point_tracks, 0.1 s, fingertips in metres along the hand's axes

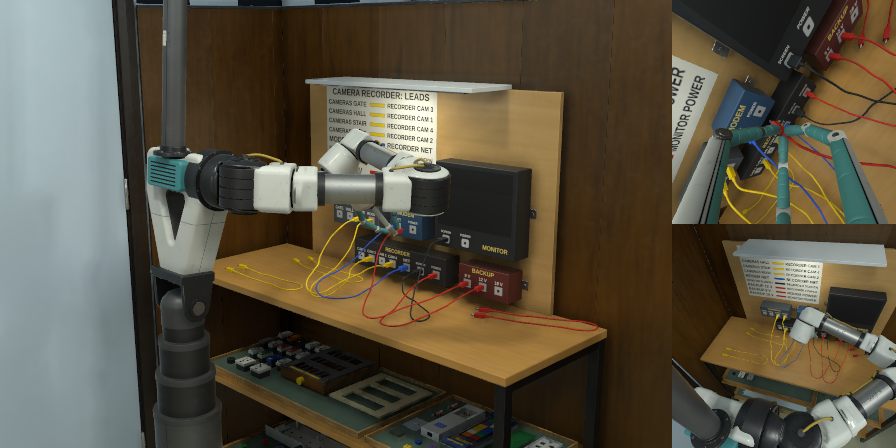R 154 19 2279, 52 57 64, -50 81 -31, 7, tips 0 -14 200, 7 3 199, -8 3 199. Base. Camera 717, -1 -97 -23
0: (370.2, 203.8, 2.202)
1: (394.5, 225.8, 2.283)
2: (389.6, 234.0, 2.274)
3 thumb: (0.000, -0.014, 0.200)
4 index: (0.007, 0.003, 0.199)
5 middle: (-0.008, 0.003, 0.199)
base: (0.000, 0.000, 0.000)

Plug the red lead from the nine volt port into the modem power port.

0: (375.4, 202.6, 2.229)
1: (399.1, 225.5, 2.307)
2: (395.5, 231.4, 2.301)
3 thumb: (0.000, -0.014, 0.199)
4 index: (-0.002, 0.001, 0.195)
5 middle: (0.000, 0.002, 0.196)
base: (0.000, 0.000, 0.001)
